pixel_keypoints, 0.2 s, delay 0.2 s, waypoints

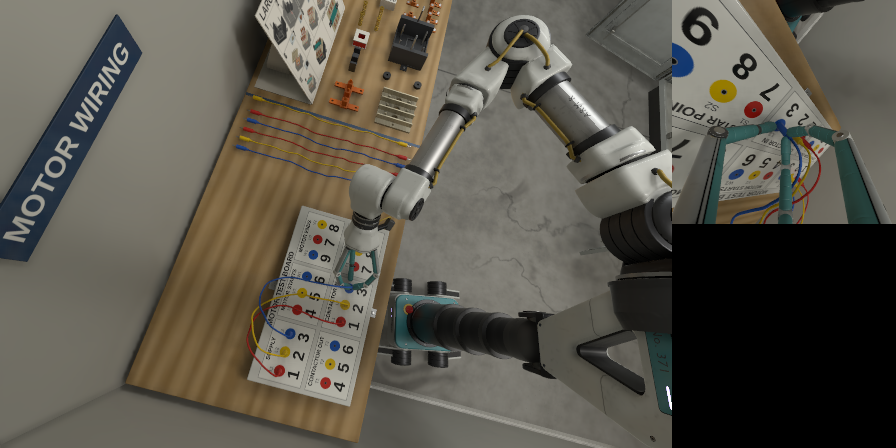R 40 155 775, -11 78 61, 6 62 -78, 15, tips 0 -20 200, 6 8 197, -8 8 197. Base. Camera 847, 12 -24 -96

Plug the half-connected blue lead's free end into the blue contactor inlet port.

R522537525515580518515591530i486490494m516489493 B500500500
